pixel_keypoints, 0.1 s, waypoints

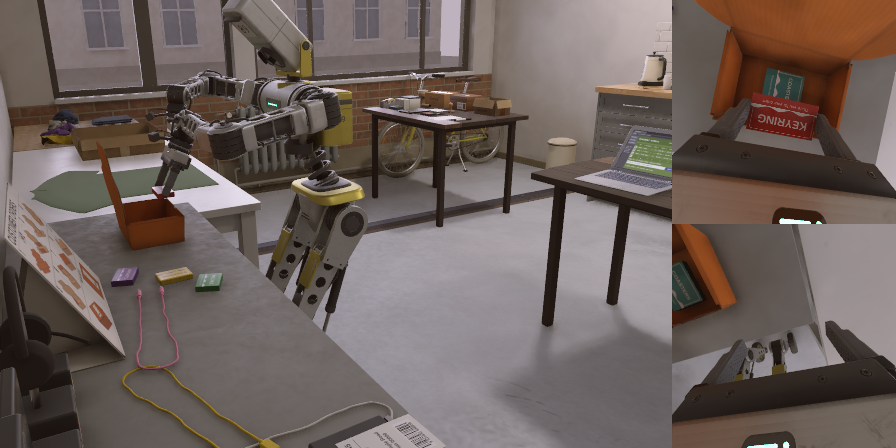R -533 -217 1953, -10 96 25, -38 -27 88, 110. L -510 -106 1728, -39 92 8, -47 -27 84, 89. Base. Camera 563, -2 -95 -31

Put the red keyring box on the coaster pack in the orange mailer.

R341347500 L335395496316446494323457499 B500500500
